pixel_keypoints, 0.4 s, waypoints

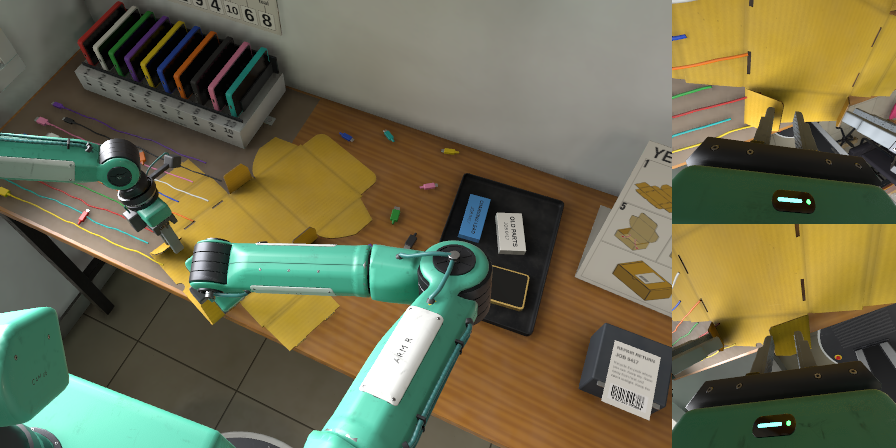R -230 127 1087, -19 29 94, 66 75 -10, 30. L -330 37 1142, 25 68 68, 64 41 -65, 28. Base. Camera 1044, -4 -51 -86

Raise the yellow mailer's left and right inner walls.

R416561470407571477435617462 L312402508346477513325448523 B500500500
